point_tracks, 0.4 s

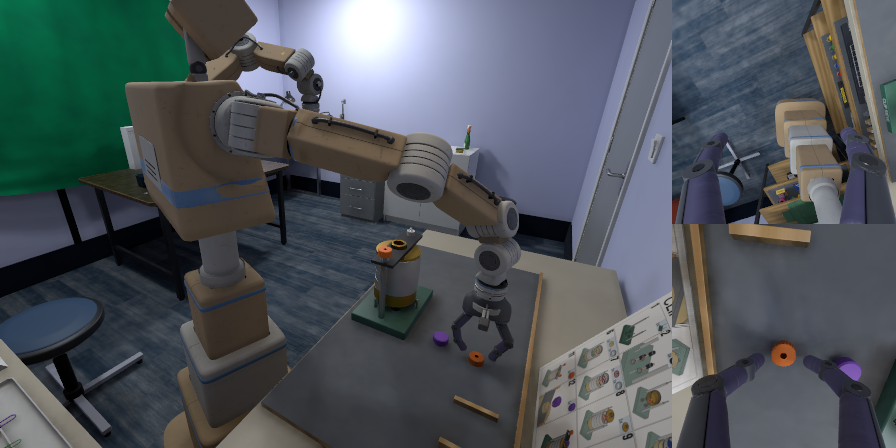R 313 277 743, 0 92 39, -87 -19 46, 44, tips 0 -31 146, 0 30 146. L -85 -241 1196, 0 92 39, 59 31 -74, 126, tips 0 75 146, 0 -74 147. Base. Camera 590, 0 -92 -38
0: (486.2, 303.4, 0.697)
1: (492.7, 353.9, 0.728)
2: (461.8, 343.4, 0.758)
3: (0.000, -0.031, 0.146)
4: (0.000, 0.030, 0.146)
10: (310.2, 119.9, 1.150)
11: (322.8, 158.5, 1.141)
12: (300.5, 151.9, 1.250)
13: (0.000, 0.075, 0.146)
14: (0.000, -0.074, 0.147)
base: (0.000, 0.000, 0.000)

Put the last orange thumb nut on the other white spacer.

0: (485.2, 309.7, 0.703)
1: (491.7, 359.4, 0.734)
2: (461.1, 348.9, 0.764)
10: (310.2, 119.9, 1.150)
11: (322.8, 158.5, 1.141)
12: (300.6, 151.9, 1.250)
